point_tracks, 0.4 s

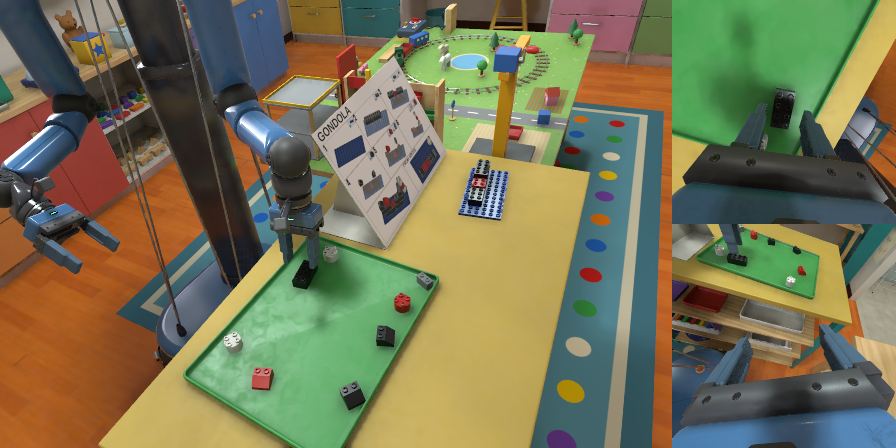R -481 59 905, 82 58 0, -25 34 -91, 94. L -72 70 936, 6 85 52, -93 -14 34, 48. Base. Camera 709, -12 -76 -64
0: (44.3, 218.0, 0.905)
1: (113.1, 241.9, 0.957)
2: (71.3, 265.0, 0.853)
10: (294.1, 206.1, 0.874)
11: (285.3, 254.3, 0.947)
12: (315.2, 259.8, 0.924)
base: (0.000, 0.000, 0.000)

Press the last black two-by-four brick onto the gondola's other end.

0: (44.4, 218.0, 0.905)
1: (113.2, 241.9, 0.957)
2: (71.4, 265.1, 0.853)
10: (294.7, 208.6, 0.878)
11: (285.9, 256.5, 0.951)
12: (315.6, 262.0, 0.928)
